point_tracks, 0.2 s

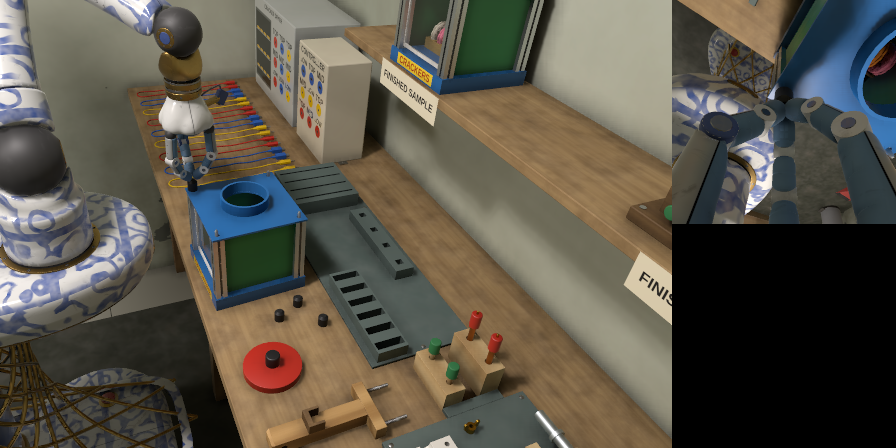R -264 -97 1020, -7 81 59, 47 55 -69, 1, tips 0 -7 147, 8 5 147, -8 5 147. Base. Camera 737, 7 -81 -59
0: (184.4, 109.0, 0.949)
1: (188.5, 167.1, 1.027)
2: (191.8, 172.7, 1.012)
3: (0.000, -0.007, 0.147)
4: (0.008, 0.005, 0.147)
5: (-0.008, 0.005, 0.147)
base: (0.000, 0.000, 0.000)

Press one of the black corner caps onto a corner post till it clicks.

0: (184.4, 109.0, 0.949)
1: (188.6, 167.3, 1.027)
2: (191.7, 172.6, 1.013)
3: (0.000, -0.004, 0.147)
4: (0.004, 0.003, 0.147)
5: (-0.003, 0.002, 0.147)
